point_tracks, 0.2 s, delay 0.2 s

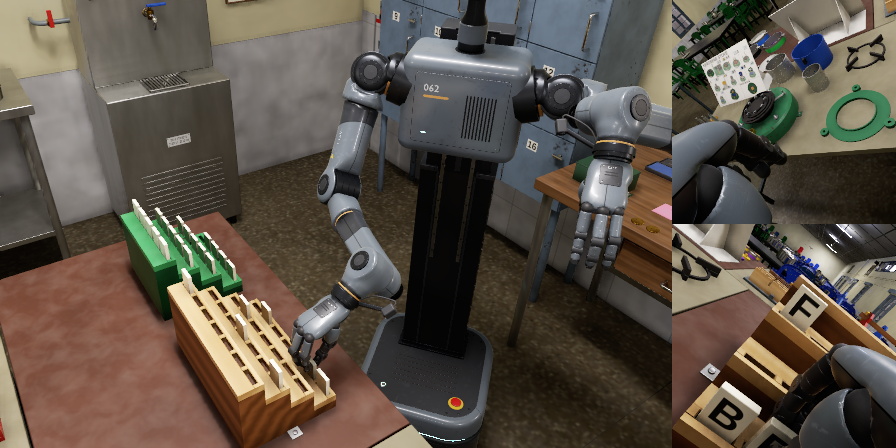R -51 277 1177, -22 88 41, -80 8 -60, 8, tips 16 33 123, 24 58 125, 6 58 124, -13 40 66. L 422 24 1002, -1 83 56, 32 -53 79, 96, tips 17 13 122, 29 -106 123, 6 -107 125, -18 -107 121. Camera 954, 1 -83 -56
0: (322.5, 311.8, 1.127)
1: (315.5, 359.4, 1.185)
2: (303.9, 362.5, 1.169)
3: (0.016, 0.033, 0.123)
4: (0.024, 0.058, 0.125)
5: (0.006, 0.058, 0.124)
6: (-0.013, 0.040, 0.066)
10: (600.9, 175.6, 0.935)
11: (581.8, 219.3, 1.048)
12: (582.7, 256.5, 0.956)
13: (0.017, 0.013, 0.122)
14: (0.029, -0.106, 0.123)
15: (0.006, -0.107, 0.125)
16: (-0.018, -0.107, 0.121)

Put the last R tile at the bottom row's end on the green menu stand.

0: (322.6, 309.9, 1.124)
1: (314.0, 358.1, 1.180)
2: (305.6, 360.3, 1.168)
3: (0.018, 0.049, 0.119)
4: (0.023, 0.049, 0.122)
5: (0.006, 0.050, 0.122)
6: (-0.013, 0.040, 0.065)
10: (601.0, 175.5, 0.935)
11: (581.9, 219.2, 1.048)
12: (582.9, 256.4, 0.956)
